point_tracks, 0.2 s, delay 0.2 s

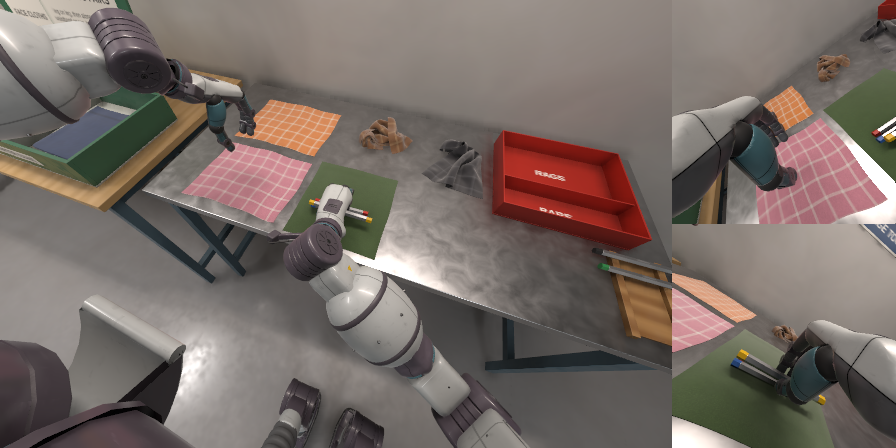R 8 -37 661, 15 12 98, 31 -95 7, 9, tips 21 44 152, 31 73 155, 6 73 154. L -249 -224 609, 0 55 84, -41 76 -50, 50, tips 21 -23 153, 30 -93 155, 6 -93 154. Base. Head 24 57. Camera 584, 0 -54 -84
0: (330.6, 200.3, 0.543)
1: (336.3, 214.5, 0.660)
2: (339.6, 204.6, 0.662)
3: (0.021, 0.044, 0.152)
4: (0.031, 0.073, 0.155)
5: (0.006, 0.073, 0.154)
10: (218.1, 86.9, 0.508)
11: (228.8, 143.4, 0.591)
12: (245.7, 127.3, 0.626)
13: (0.021, -0.023, 0.153)
14: (0.030, -0.093, 0.155)
15: (0.006, -0.093, 0.154)
base: (0.000, 0.000, 0.000)
head: (0.421, 1.001)

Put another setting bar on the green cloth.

0: (328.5, 203.0, 0.558)
1: (334.9, 214.8, 0.675)
2: (337.1, 208.1, 0.676)
3: (0.023, 0.065, 0.145)
4: (0.030, 0.057, 0.149)
5: (0.006, 0.065, 0.151)
10: (218.1, 86.9, 0.508)
11: (228.8, 143.3, 0.591)
12: (245.6, 127.4, 0.626)
14: (0.030, -0.094, 0.154)
head: (0.420, 1.001)
